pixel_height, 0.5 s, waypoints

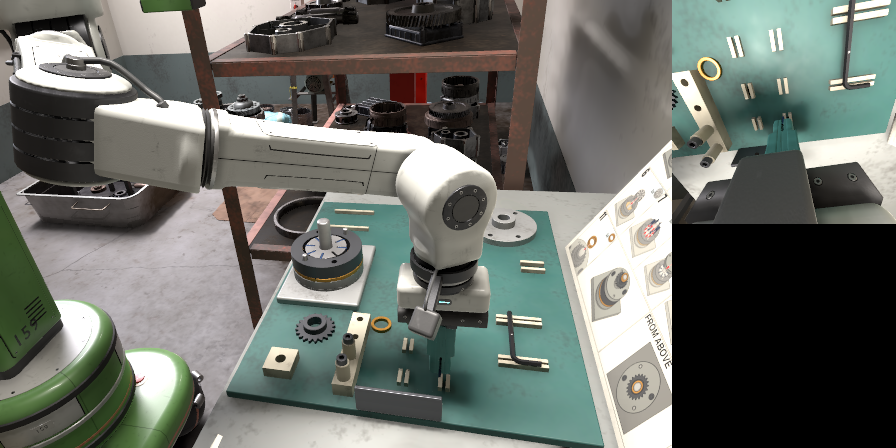R 88 452 422, 0 100 -1, 98 0 -19, 2. Base. Camera 507, -4 52 85, 100 8 0

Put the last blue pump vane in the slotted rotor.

R348243116501433501499 B500500500
